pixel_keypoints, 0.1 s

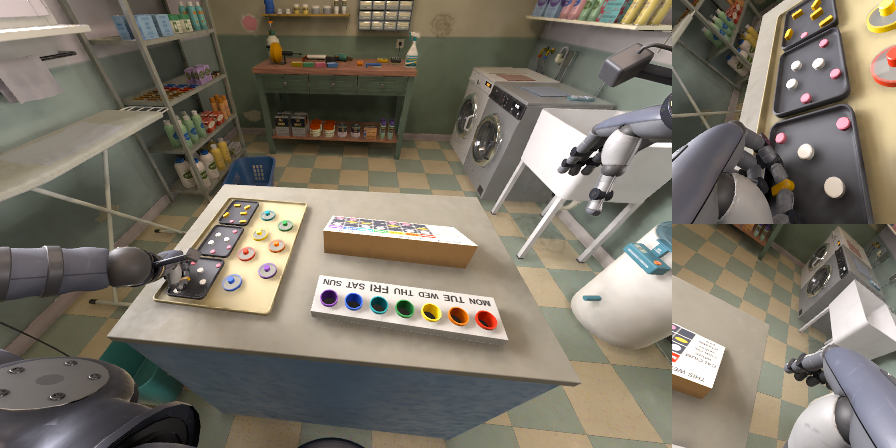R 385 -61 386, 0 74 67, 34 -63 70, 96, tips 15 -12 123, 21 106 124, 4 106 125, -13 107 122, -28 104 102. L -397 152 651, 0 74 67, 32 64 -70, 0, tips 18 -35 106, 19 -56 107, 6 -43 66, -10 -40 59, -21 -40 53. Base. Head 20 42. Camera 553, 0 -74 -67

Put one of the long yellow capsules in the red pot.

R806319500 L328535491349587488350575497t500497499i500503498m500500499r500499499l500499499 B500500500
